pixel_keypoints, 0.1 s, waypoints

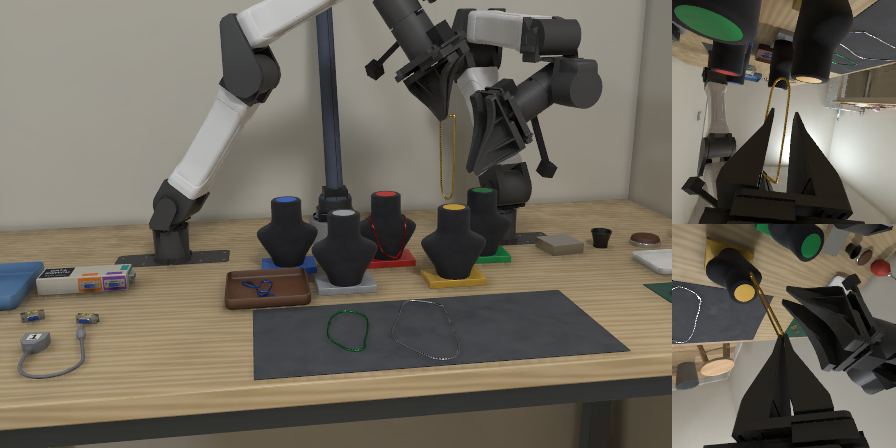R 161 -172 1083, 56 82 12, 64 -51 57, 2. L 223 -90 1110, -81 57 -12, 30 23 -92, 21. Camera 389, -2 -96 -27

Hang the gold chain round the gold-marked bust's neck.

R560235500599337501605330498 L696352500644418503632412498
